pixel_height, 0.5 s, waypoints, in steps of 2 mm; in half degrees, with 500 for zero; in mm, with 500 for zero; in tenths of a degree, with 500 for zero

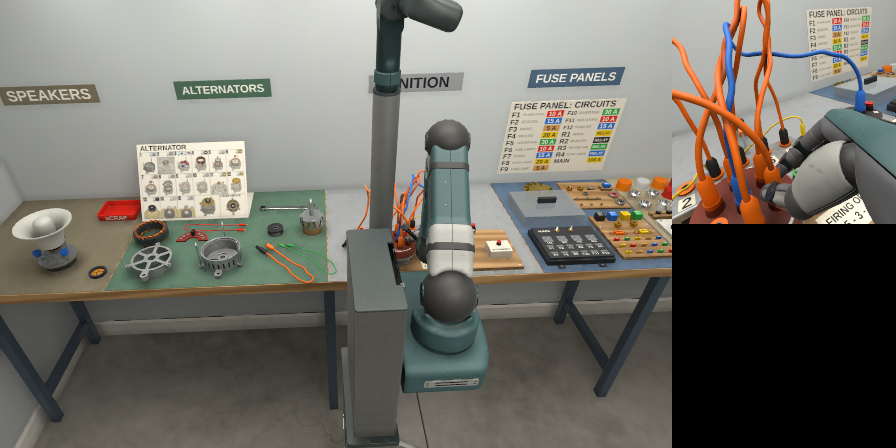R 226 913 1198, -46 63 62, 75 -9 66, 2, tips 17 34 124, 17 58 125, 7 45 63. Base. Camera 1895, -1 58 81, 100 2 0

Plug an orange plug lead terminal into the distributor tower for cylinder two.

R409236490499500500498t500508497i501491497m500500500 B500500500
